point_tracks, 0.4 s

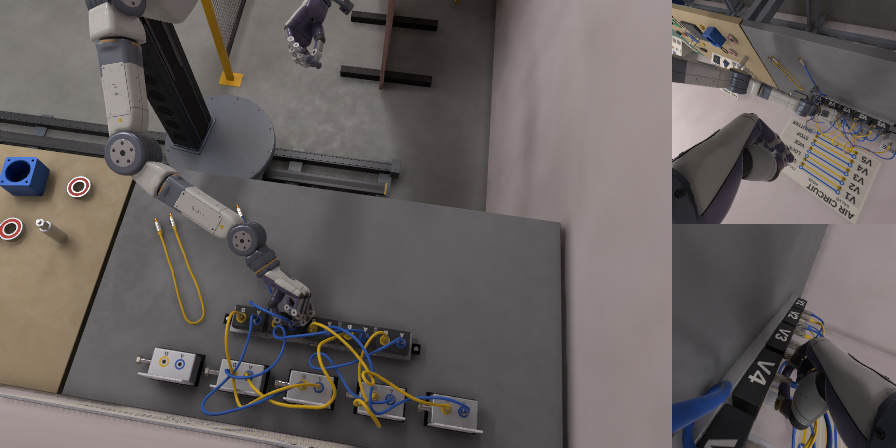R -99 232 1118, -5 100 -1, 100 5 1, 1, tips 16 36 106, 18 58 109, 6 46 63, -10 43 56, -22 42 51. L -41 -343 1067, 28 87 -40, 82 -43 -37, 0, tips 12 -51 120, 19 -47 124, 3 -52 125, -13 -51 122, -28 -53 109. Base. Camera 1184, -1 -38 -92
0: (293.1, 273.2, 1.119)
1: (285.8, 326.9, 1.118)
2: (295.3, 327.4, 1.118)
3: (0.016, 0.036, 0.106)
4: (0.018, 0.058, 0.109)
5: (0.006, 0.046, 0.063)
6: (-0.010, 0.043, 0.056)
7: (-0.022, 0.042, 0.051)
10: (301.5, 21.6, 1.116)
11: (319.5, 59.1, 1.064)
12: (311.9, 64.3, 1.071)
13: (0.012, -0.051, 0.120)
14: (0.019, -0.047, 0.124)
15: (0.003, -0.052, 0.125)
16: (-0.013, -0.051, 0.122)
17: (-0.028, -0.053, 0.109)
base: (0.000, 0.000, 0.000)

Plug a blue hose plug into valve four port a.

0: (293.0, 273.3, 1.120)
1: (283.5, 326.9, 1.118)
2: (297.1, 327.5, 1.119)
3: (0.015, 0.029, 0.106)
4: (0.017, 0.065, 0.108)
5: (0.006, 0.045, 0.065)
6: (-0.010, 0.042, 0.058)
7: (-0.021, 0.041, 0.053)
10: (301.5, 21.5, 1.115)
11: (319.6, 58.9, 1.063)
12: (311.8, 64.3, 1.071)
13: (0.018, -0.067, 0.112)
14: (0.020, -0.036, 0.118)
15: (0.005, -0.043, 0.121)
16: (-0.013, -0.052, 0.122)
17: (-0.027, -0.053, 0.109)
